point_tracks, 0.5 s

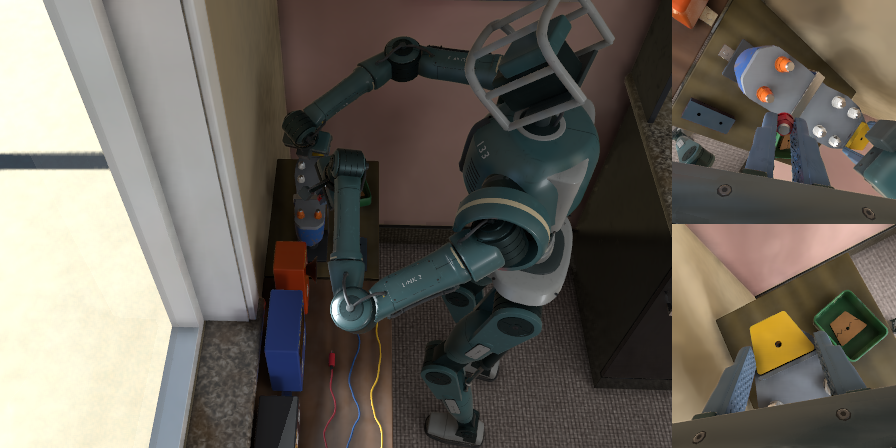R -56 -192 1827, 14 14 98, 96 22 -17, 55. L -30 -65 1655, -26 28 92, -31 -93 19, 14. Base. Camera 1529, -1 -60 -80
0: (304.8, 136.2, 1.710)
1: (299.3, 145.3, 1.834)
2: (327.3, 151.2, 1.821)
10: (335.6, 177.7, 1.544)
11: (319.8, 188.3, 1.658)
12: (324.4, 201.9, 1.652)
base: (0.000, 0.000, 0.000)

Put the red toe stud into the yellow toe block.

0: (304.6, 138.1, 1.714)
1: (300.6, 147.6, 1.837)
2: (325.7, 152.9, 1.826)
10: (335.6, 177.6, 1.544)
11: (320.7, 191.0, 1.657)
12: (323.4, 199.1, 1.653)
